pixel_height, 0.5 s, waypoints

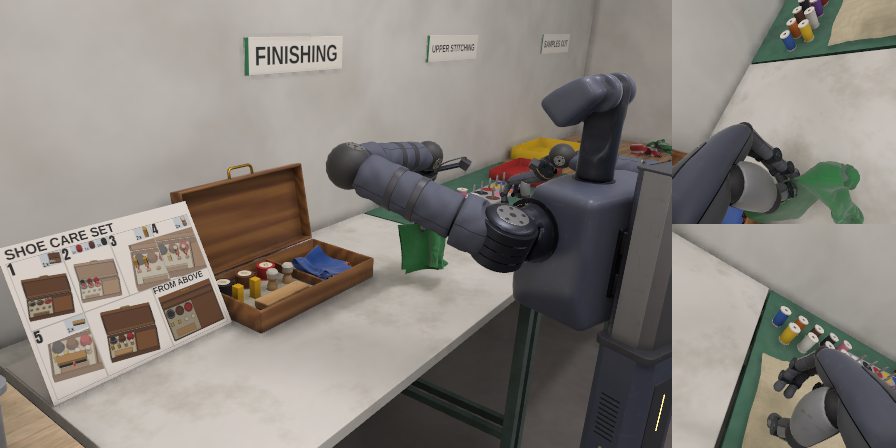R 564 547 1776, -12 99 1, -62 -9 78, 25, tips 15 27 124, 24 67 125, 6 67 125, -10 40 66, -22 39 59. L 243 519 1503, 7 99 -12, 15 -13 -98, 0, tips 13 -36 125, 24 -48 125, 6 -51 126, -10 -43 56, -22 -42 51. Base. Camera 680, 1 33 94, 100 -3 0

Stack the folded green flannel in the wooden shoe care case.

R511207133t500500500i500500500m500500501r500500500l501500499 L388236161486433498500t507457478i493518491m497521487r500501500l501501500 B500500500
